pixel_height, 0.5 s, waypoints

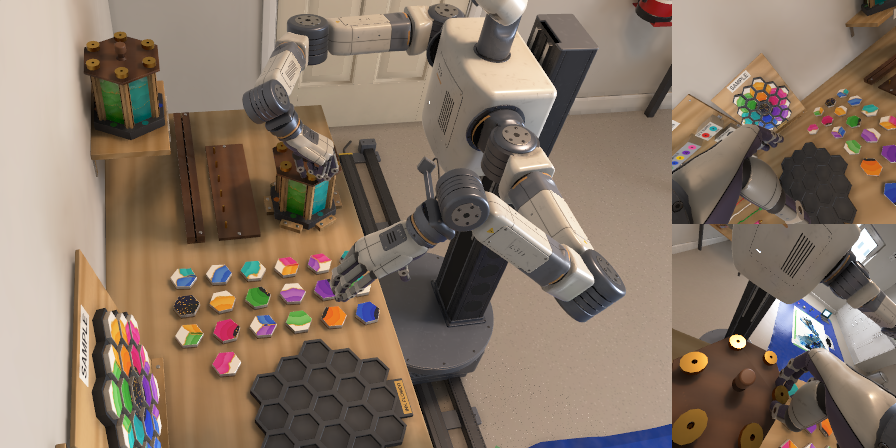R 61 1034 1077, 1 100 0, 100 -1 -2, 20, tips 16 28 124, 23 62 125, 6 64 124, -10 40 65, -21 39 58. L 155 890 687, 0 100 0, 98 0 21, 96, tips 15 12 123, 21 -106 124, 4 -106 125, -13 -107 122, -28 -104 102. Base. Camera 1197, 8 74 67, 99 -11 0

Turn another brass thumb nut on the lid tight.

R311173163501616501483t500509498i500496499m500497499r500500494l500500496 L370278308 B500500500
